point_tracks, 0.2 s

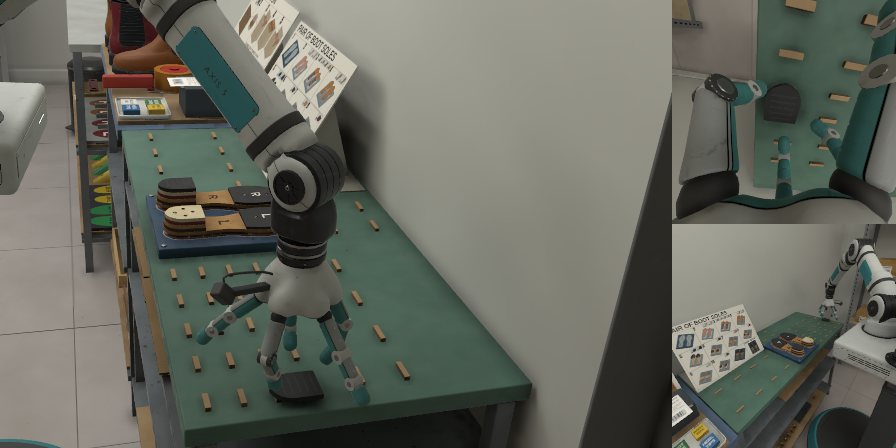R -53 174 1018, -8 90 42, 46 -34 82, 74, tips 0 -45 147, 113 -37 129, 26 37 146, -26 37 146, -112 -36 130. Base. Camera 641, 8 -90 -42
0: (298.7, 277.6, 0.967)
1: (273.8, 379.0, 0.979)
2: (310.7, 343.0, 1.056)
3: (0.000, -0.045, 0.147)
4: (0.113, -0.037, 0.129)
5: (0.026, 0.037, 0.146)
6: (-0.026, 0.037, 0.146)
7: (-0.112, -0.036, 0.130)
base: (0.000, 0.000, 0.000)

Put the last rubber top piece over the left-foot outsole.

0: (297.9, 284.3, 0.972)
1: (272.9, 384.9, 0.984)
2: (310.0, 348.8, 1.061)
3: (0.000, -0.044, 0.147)
6: (-0.026, 0.036, 0.146)
7: (-0.113, -0.037, 0.129)
